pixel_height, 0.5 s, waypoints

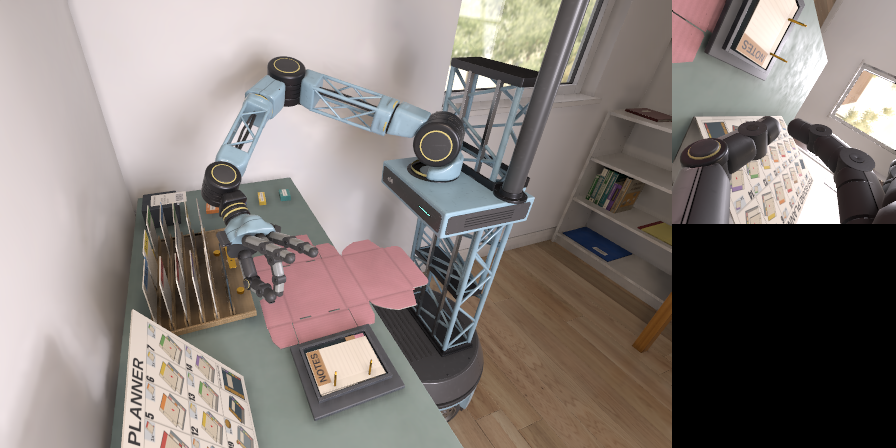R -115 537 562, 50 51 -70, 56 -81 -19, 7, tips 0 -16 176, 30 124 157, 0 14 178, -30 124 158. Base. Camera 717, 2 55 84, 100 -3 0

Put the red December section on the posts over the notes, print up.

R231256206521452546499t500501500i500500500m500500500r500500500
